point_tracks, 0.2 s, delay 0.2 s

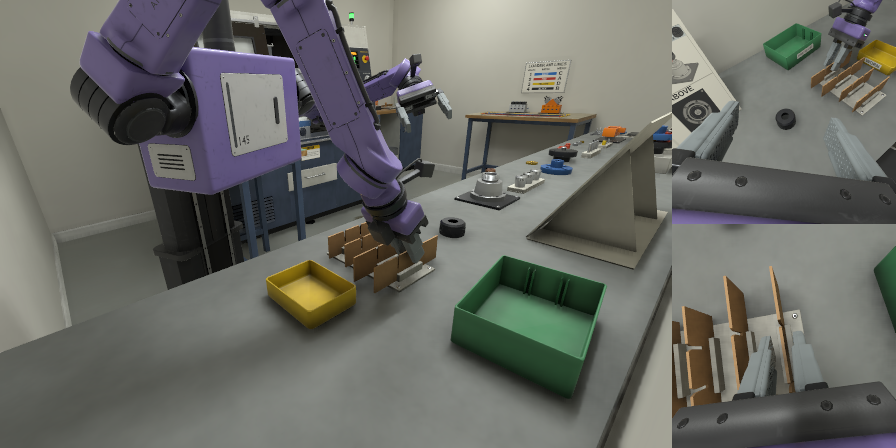R 137 50 607, 42 64 64, 65 27 -71, 21. L 234 -267 834, 16 79 -60, -95 29 14, 94. Base. Camera 1196, -3 -92 -38
0: (388.0, 206.3, 0.530)
1: (399.9, 246.3, 0.622)
2: (418.1, 253.7, 0.592)
10: (412.9, 92.1, 0.905)
11: (405.0, 125.3, 0.841)
12: (449.2, 110.4, 0.826)
base: (0.000, 0.000, 0.000)

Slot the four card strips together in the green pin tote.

0: (388.2, 205.2, 0.530)
1: (404.7, 247.2, 0.613)
2: (413.5, 250.8, 0.599)
10: (412.9, 92.1, 0.905)
11: (405.1, 125.3, 0.841)
12: (449.3, 110.4, 0.826)
